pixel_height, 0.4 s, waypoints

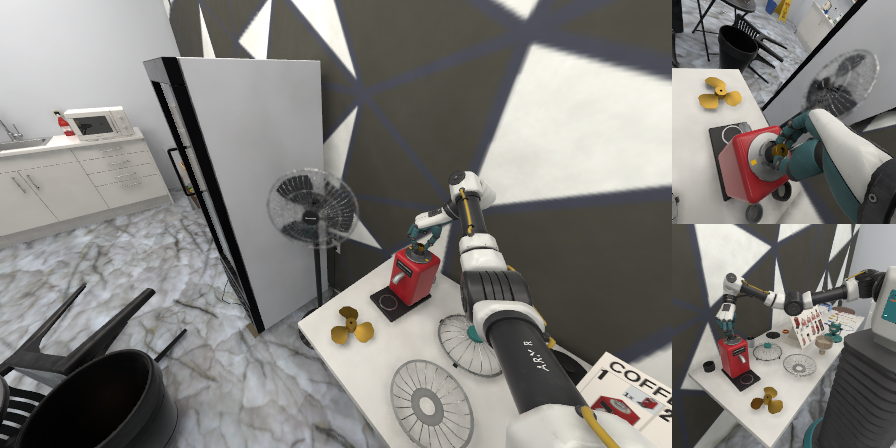R 283 476 571, 0 100 0, -96 0 29, 14, tips 15 34 124, 24 64 125, 6 63 125, -10 40 64, -21 39 57. Base. Camera 725, 0 57 82, 100 0 0

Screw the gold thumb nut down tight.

R421244250500557500486t503520493i498490497m500491496r500500496l500500497 B500500500
